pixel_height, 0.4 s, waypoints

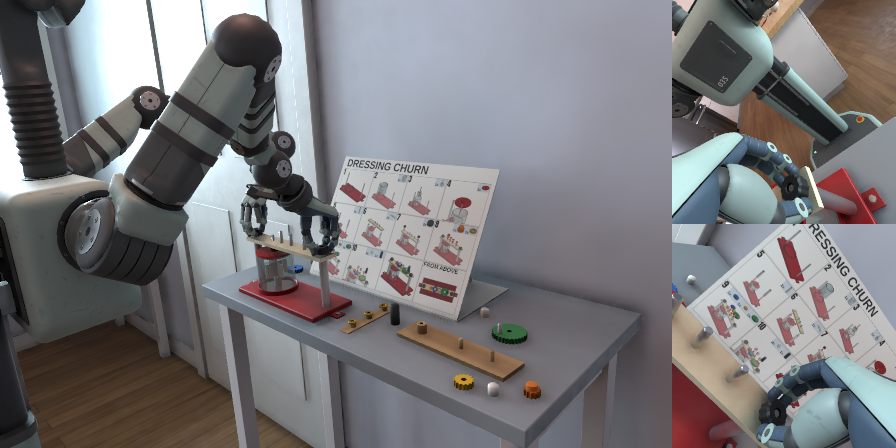R -53 329 997, 2 100 1, 77 -2 64, 22, tips 11 22 105, 22 55 105, 7 57 107, -8 36 47. L -204 331 1156, -2 100 0, 51 1 86, 21, tips 14 -22 104, 21 -56 105, 4 -56 105, -8 -36 47. Base. Camera 469, -2 27 96, 100 7 0

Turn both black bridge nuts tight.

R320246140498420500508t499495499i499505500m500505499r500500501 L256228140501420500508t499506500i501495500m500494500r500500501 B500500500
